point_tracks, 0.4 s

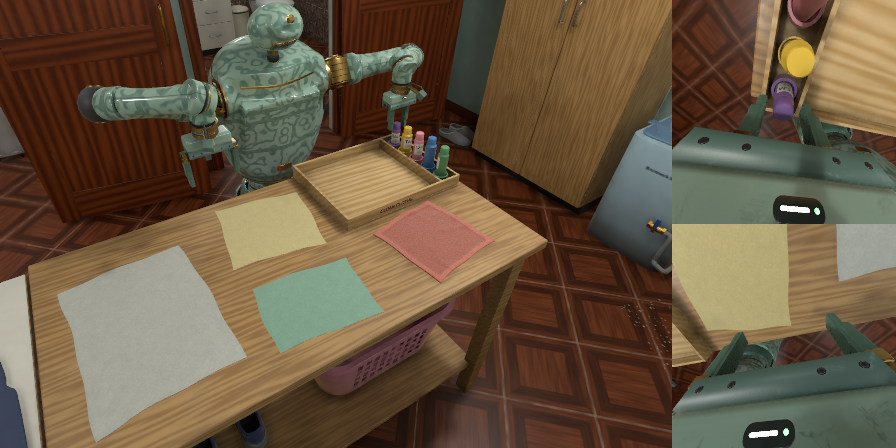R -318 -129 1109, -1 76 65, -85 34 -41, 110. L 214 -348 1485, 0 77 64, -84 35 -41, 46. Base. Camera 795, 0 -77 -64
0: (204.7, 132.4, 1.031)
1: (236.9, 166.4, 1.136)
2: (189.1, 181.2, 1.083)
10: (399.2, 90.4, 1.408)
11: (388.5, 125.9, 1.471)
12: (403.3, 121.2, 1.498)
base: (0.000, 0.000, 0.000)

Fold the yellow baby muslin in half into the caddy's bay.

0: (204.8, 132.8, 1.031)
1: (236.6, 167.3, 1.134)
2: (189.8, 181.0, 1.085)
10: (399.7, 85.8, 1.397)
11: (388.9, 121.8, 1.460)
12: (403.8, 117.1, 1.487)
